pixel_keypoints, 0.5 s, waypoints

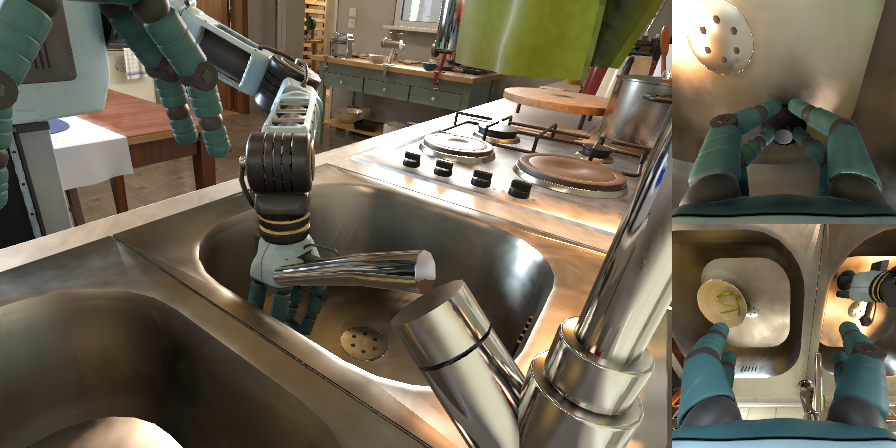R -136 -45 242, -8 89 45, 60 -32 73, 112, tips 19 -66 131, 19 66 131, -19 66 131, -19 -66 131. L -61 134 536, 0 92 40, -60 32 -73, 6, tips 19 12 129, 19 -10 129, -19 -17 131, -19 17 131. Camera 1113, 7 -89 -45

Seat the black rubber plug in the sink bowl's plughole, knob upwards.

R228087501139424500365363500 L457513486453645484468628490t500502501i500498501m500504499r500495498
